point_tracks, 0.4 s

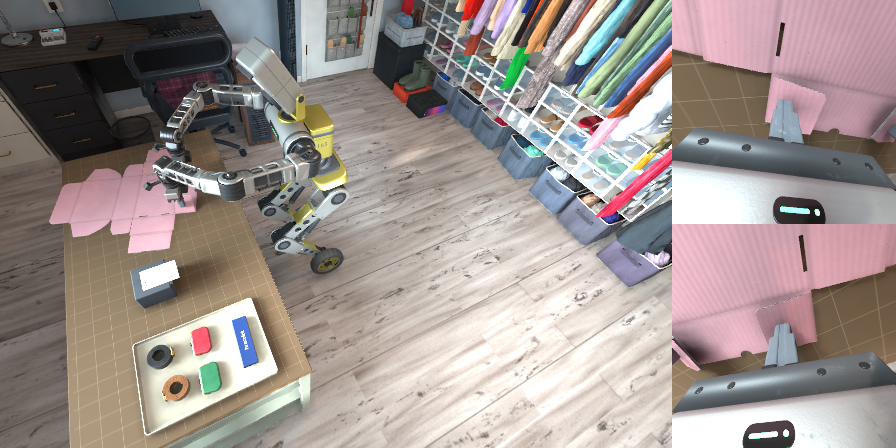R -662 -223 1464, -7 61 79, -17 -79 59, 0. L -631 -83 1359, -7 60 80, -17 -79 59, 0. Base. Camera 1104, 6 -60 -80
0: (176.9, 151.5, 1.369)
1: (185.1, 174.2, 1.458)
2: (185.5, 171.1, 1.470)
10: (171.7, 182.5, 1.263)
11: (181.5, 201.1, 1.365)
12: (181.0, 204.8, 1.353)
base: (0.000, 0.000, 0.000)

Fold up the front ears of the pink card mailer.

0: (177.6, 153.5, 1.375)
1: (185.7, 176.0, 1.465)
2: (186.1, 172.8, 1.476)
10: (172.5, 184.1, 1.272)
11: (182.2, 202.5, 1.373)
12: (181.7, 206.1, 1.362)
